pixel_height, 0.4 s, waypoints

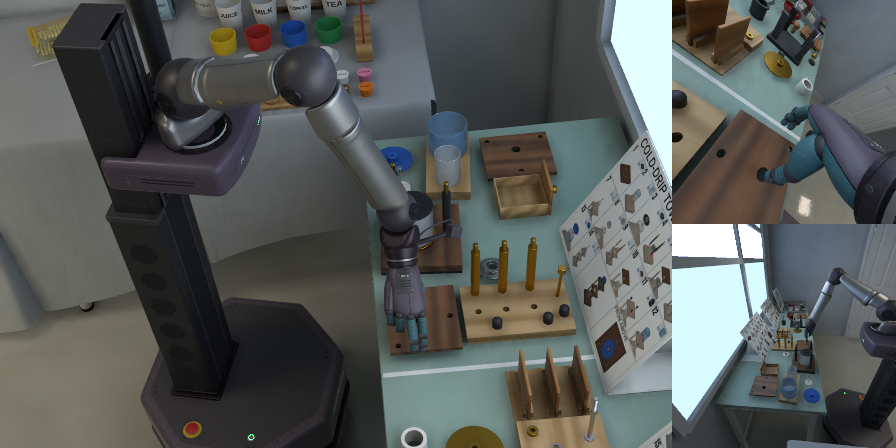R 8 1434 1096, -1 100 1, 4 1 -100, 78, tips 15 0 125, 24 93 126, 7 93 125, -10 40 66, -21 39 59. Base. Camera 1490, -7 72 69, 99 10 0

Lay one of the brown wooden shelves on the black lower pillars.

R415335028500500500499t500500500i500500500m500500500r500500500l500500500
